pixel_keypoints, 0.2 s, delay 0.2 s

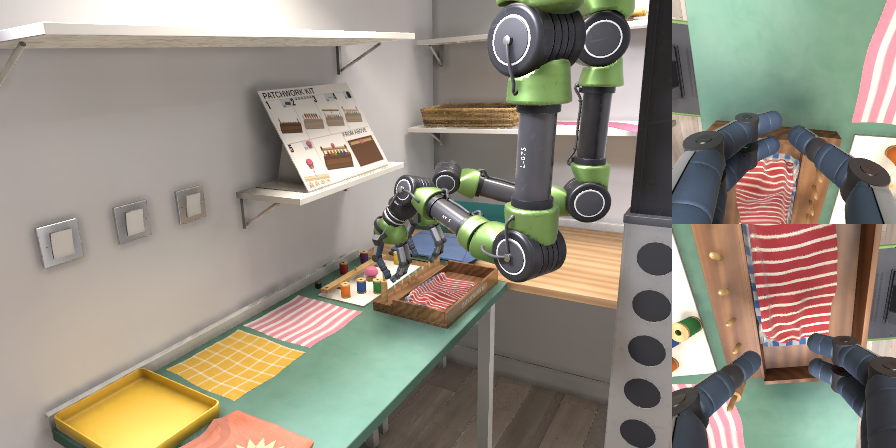R 247 83 1514, 6 96 28, 80 12 -58, 38, tips 0 -28 145, 12 27 146, -12 27 146. L 143 129 1380, 6 96 27, -80 -11 58, 5, tips 0 12 145, 12 -10 147, -12 -10 147. Base. Camera 670, -6 -96 -28

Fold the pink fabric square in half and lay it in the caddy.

R586481500t500500500i500500500m500500500 L553506500t500500500i500500500m500499500 B546600504
